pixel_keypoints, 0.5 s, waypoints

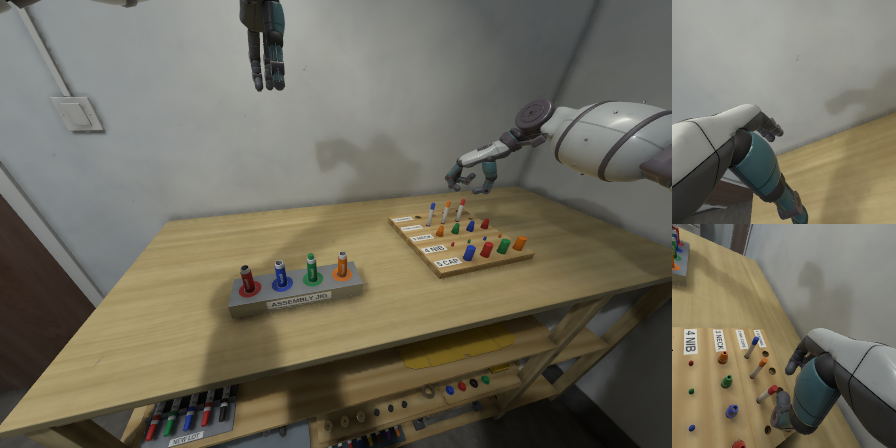R 430 -105 744, 0 86 50, -87 -26 43, 19, tips 24 31 134, 25 85 136, 9 54 93. L -136 -299 468, 0 86 52, 41 47 -78, 119, tips 22 14 152, 30 -130 154, 6 -130 154. Base. Camera 1261, 0 -86 -52

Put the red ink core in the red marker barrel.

R638400504635456501619452507t500499500i500500500m500500499 L424169499442284501429287500 B501500500
